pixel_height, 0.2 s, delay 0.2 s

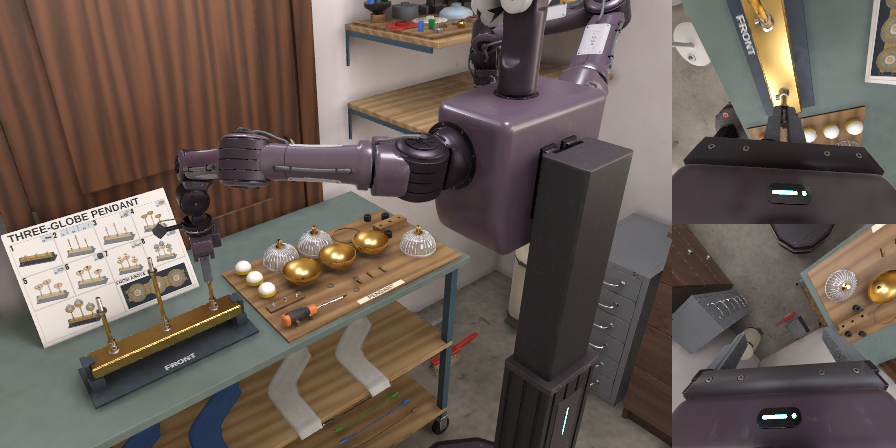R 405 568 1523, 6 100 -4, -99 6 -12, 110. L -345 755 1112, 0 100 0, -31 0 95, 8. Base. Camera 933, -2 49 87, 100 4 0

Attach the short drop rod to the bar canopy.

R485129365 L208280157500500500492 B500500500
